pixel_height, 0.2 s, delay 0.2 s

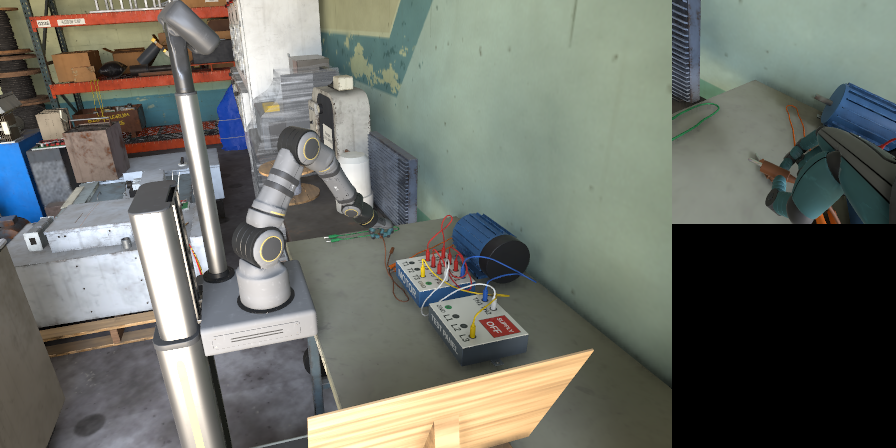R 113 696 1417, -5 93 37, 99 -1 15, 2, tips 15 29 90, 16 47 92, 5 38 52. Base. Camera 764, -2 41 91, 100 6 0

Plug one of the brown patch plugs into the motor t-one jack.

R384224124468483490498t502512494i503488493m500500500 B500500500
